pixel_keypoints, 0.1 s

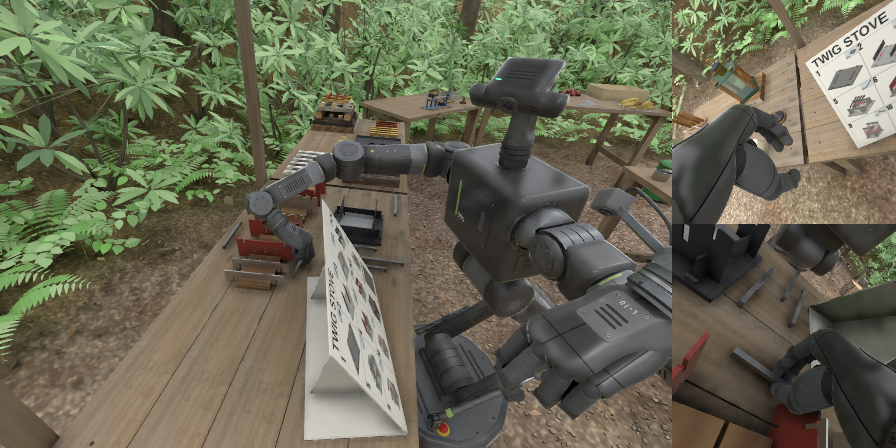R -106 107 950, 1 83 55, 99 8 -15, 2, tips 16 38 124, 23 55 126, 6 54 125, -10 40 62, -21 40 56. L 214 170 335, -3 82 57, 98 -7 16, 30, tips 15 -24 124, 24 -70 125, 6 -70 125, -10 -40 66, -22 -39 60. Base. Camera 644, 4 -83 -56

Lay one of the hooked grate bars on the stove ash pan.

R462497493463545493467545494t502523490i498487494m499489494r500500497l501499499 L748620500t500500500i500500500m501500500r500500500l501500500 B500500500
